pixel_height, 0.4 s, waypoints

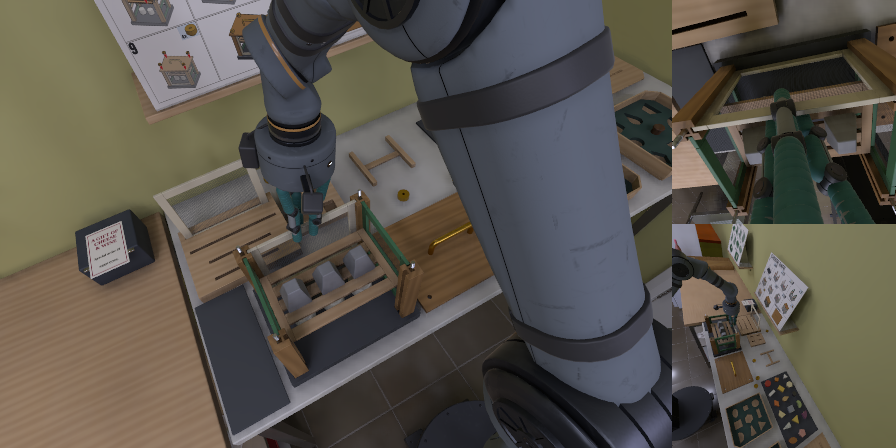R -97 489 328, -11 99 -6, 53 11 84, 18. Base. Camera 670, -7 82 56, 100 9 0

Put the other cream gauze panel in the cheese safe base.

R302226183500500500506 B500500500
